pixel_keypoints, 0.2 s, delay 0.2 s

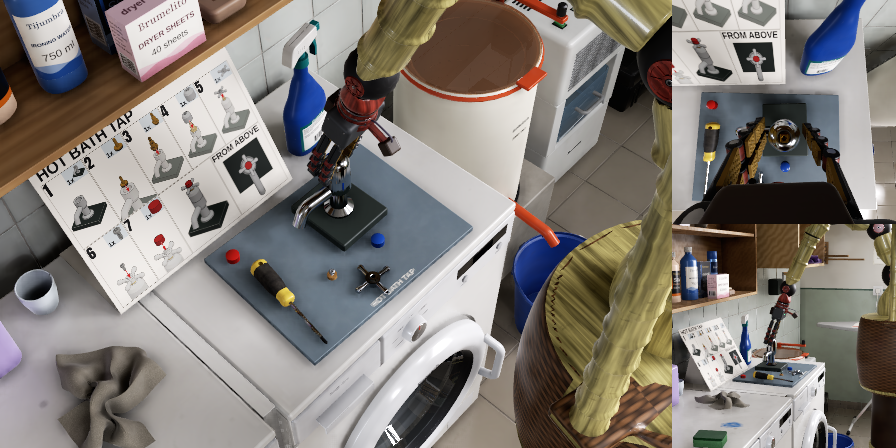R -2 -111 1512, -20 40 90, 68 -60 42, 60. Camera 1296, -5 -61 -79

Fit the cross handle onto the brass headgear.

R514322457484401458516360460
